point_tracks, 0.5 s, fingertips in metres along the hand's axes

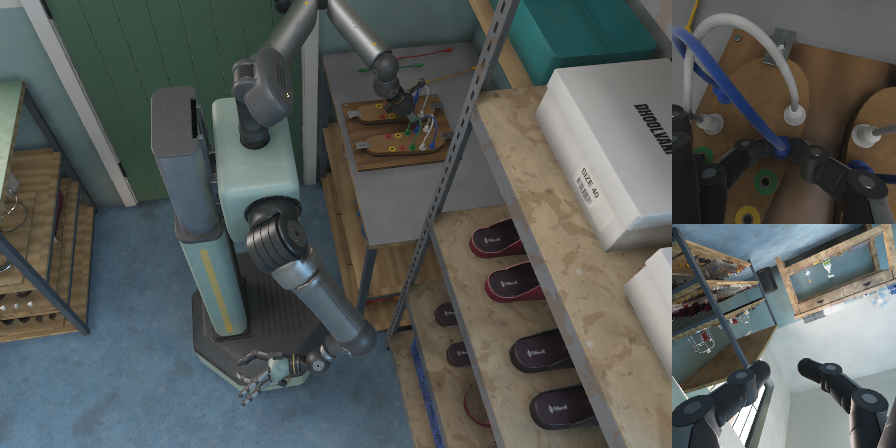R -286 439 1615, -100 9 -2, 7 64 -76, 22, tips 0 -21 145, 23 103 129, 0 19 147, -23 103 129. L 248 -360 1741, 44 17 88, 41 84 -36, 5, tips 0 11 143, 23 -85 142, 0 -12 145, -23 -78 145. Base. Camera 2089, 4 -54 -84
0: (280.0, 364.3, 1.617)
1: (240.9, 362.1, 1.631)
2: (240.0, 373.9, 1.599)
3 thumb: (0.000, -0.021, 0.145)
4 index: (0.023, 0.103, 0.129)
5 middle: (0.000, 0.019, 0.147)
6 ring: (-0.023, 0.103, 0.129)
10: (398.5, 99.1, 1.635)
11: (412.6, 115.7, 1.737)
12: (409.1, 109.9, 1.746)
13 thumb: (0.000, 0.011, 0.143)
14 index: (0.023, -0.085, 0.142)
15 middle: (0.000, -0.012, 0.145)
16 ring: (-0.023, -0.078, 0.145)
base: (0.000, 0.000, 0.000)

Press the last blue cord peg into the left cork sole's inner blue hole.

0: (280.3, 364.1, 1.617)
1: (241.2, 361.9, 1.630)
2: (240.3, 373.7, 1.598)
5 middle: (0.000, 0.019, 0.146)
10: (398.7, 98.4, 1.636)
11: (412.1, 115.0, 1.738)
12: (409.2, 110.4, 1.746)
13 thumb: (0.000, 0.017, 0.144)
14 index: (0.023, -0.097, 0.134)
15 middle: (0.000, -0.013, 0.145)
16 ring: (-0.023, -0.096, 0.135)
